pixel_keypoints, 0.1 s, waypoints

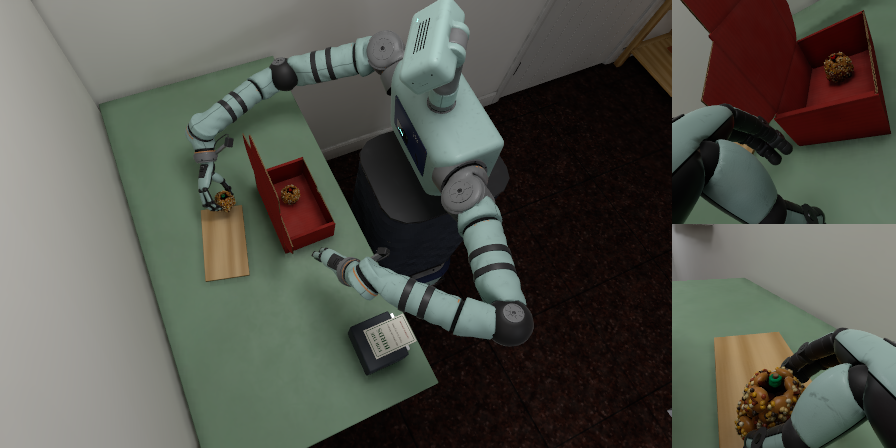R -318 -66 1291, 49 68 54, -47 73 -49, 44, tips 12 9 105, 18 65 105, 3 67 105. L -6 98 1152, 1 24 97, 86 50 -13, 50, tips 13 -8 105, 18 -70 106, 3 -71 105. Base. Camera 1225, 7 -42 -91

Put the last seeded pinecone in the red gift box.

R354373511387413508377431514t502515498i499492499m500494499 L496544500508567500485546500t500500500i500500500m500500500 B500499500
